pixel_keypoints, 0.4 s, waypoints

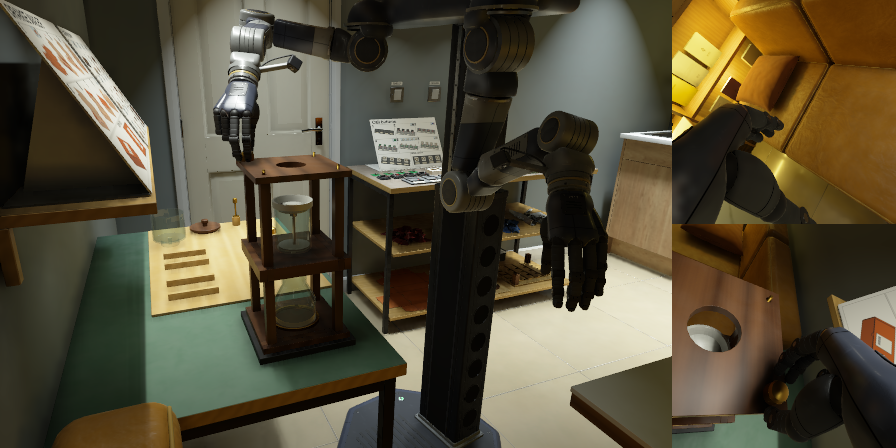R -179 -143 948, -1 95 31, -8 31 -95, 33, tips 15 23 125, 24 71 125, 6 71 125, -10 40 66, -22 39 60. L 330 89 719, 0 95 31, 21 -31 93, 96, tips 15 12 123, 21 -106 124, 4 -106 125, -13 -107 122, -28 -104 102. Base. Camera 547, 0 -95 -32

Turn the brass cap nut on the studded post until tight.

R407299500414390495408394505t500506500i500496500m500495500l500500499 L728473500707564500725612500 B500500500
